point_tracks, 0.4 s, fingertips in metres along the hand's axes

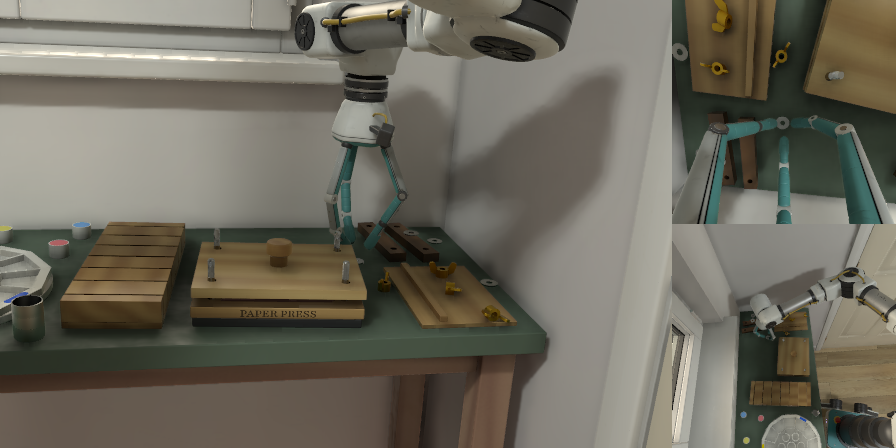R 28 23 1081, -6 95 30, -98 -11 18, 25, tips 0 -19 199, 16 9 199, -16 9 200. Base. Camera 380, 5 -95 -30
0: (360.2, 157.5, 1.045)
1: (370.0, 240.9, 1.077)
2: (339.4, 237.2, 1.085)
3 thumb: (0.000, -0.019, 0.199)
4 index: (0.016, 0.009, 0.199)
5 middle: (-0.016, 0.009, 0.200)
base: (0.000, 0.000, 0.000)

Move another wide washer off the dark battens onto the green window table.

0: (370.2, 151.0, 1.058)
1: (379.1, 234.1, 1.088)
2: (349.6, 229.5, 1.100)
4 index: (0.017, 0.009, 0.200)
5 middle: (-0.016, 0.010, 0.199)
